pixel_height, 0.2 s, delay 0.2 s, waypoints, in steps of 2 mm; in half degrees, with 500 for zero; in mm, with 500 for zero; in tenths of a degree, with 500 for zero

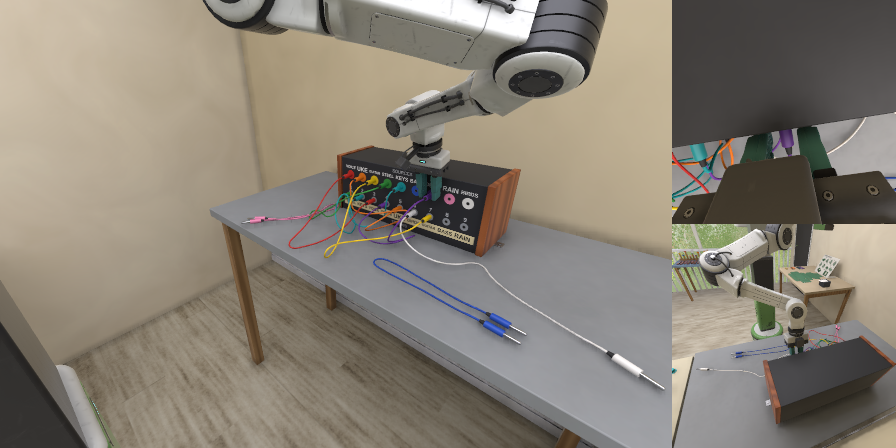R 242 303 781, 18 97 19, 72 0 -70, 29. Base. Camera 1289, -2 45 90, 100 3 0

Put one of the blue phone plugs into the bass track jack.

R428190496500500499501 B500500500
